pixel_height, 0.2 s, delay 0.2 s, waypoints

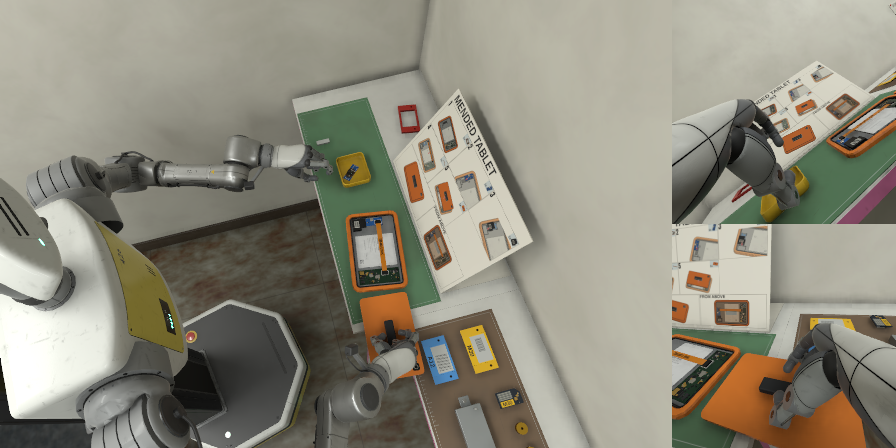R 75 1046 182, -9 79 61, 99 0 15, 16, tips 16 28 122, 18 74 123, 7 47 80, -11 43 71. L -93 988 598, 66 75 -6, -74 67 6, 23, tips 15 -24 122, 17 -78 124, 7 -47 80, -11 -43 71. Base. Camera 1075, -5 91 42, 100 6 0

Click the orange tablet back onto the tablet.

R390332019499501500499t500500500i500500500m500500500r500500500 L322175087500500501499t500500500m500500500r500500500
